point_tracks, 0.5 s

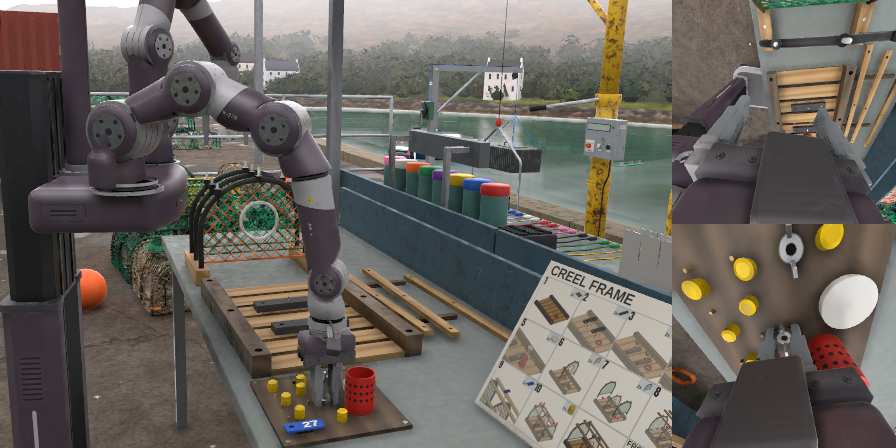R -20 314 1239, -3 98 21, 95 -4 32, 21. L -295 -226 1830, -2 98 21, 99 0 10, 94. Base. Camera 591, 2 -98 -21
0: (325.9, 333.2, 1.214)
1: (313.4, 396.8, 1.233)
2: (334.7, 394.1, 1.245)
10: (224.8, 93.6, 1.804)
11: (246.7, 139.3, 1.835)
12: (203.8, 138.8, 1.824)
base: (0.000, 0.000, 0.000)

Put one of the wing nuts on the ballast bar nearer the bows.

0: (321.4, 295.0, 1.253)
1: (315.4, 357.0, 1.274)
2: (324.8, 355.1, 1.283)
10: (224.6, 93.5, 1.804)
11: (246.6, 139.2, 1.835)
12: (203.7, 138.7, 1.823)
